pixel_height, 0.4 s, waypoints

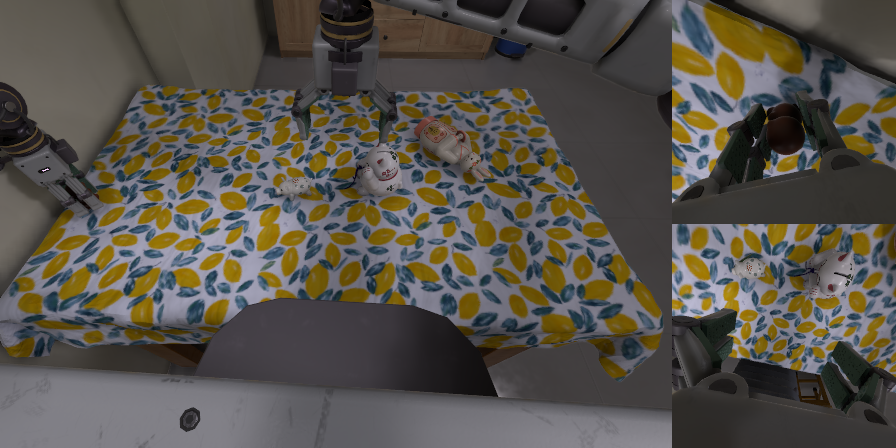R 14 326 410, 0 100 0, 100 0 -6, 112. L -550 522 432, 1 100 0, -60 0 80, 42. Camera 575, 0 82 57, 100 0 0

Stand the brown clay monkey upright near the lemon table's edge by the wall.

R343130249500500500500 L093184044501500500497
